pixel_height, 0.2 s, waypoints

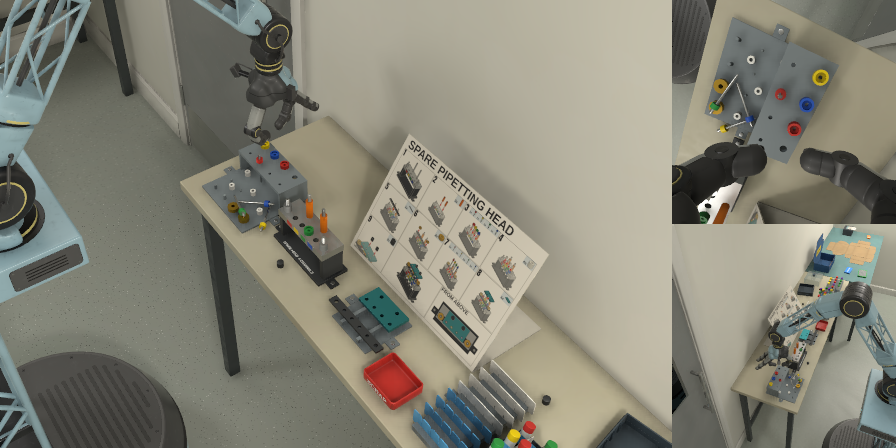R -141 1333 1558, 0 100 -3, 56 3 83, 28, tips 0 -27 158, 30 124 157, 0 24 160, -30 123 158. Base. Camera 1509, 0 72 69, 100 0 0

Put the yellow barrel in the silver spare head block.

R264119173502500500499t500500500i500500500m500500500r500502498 B500500500
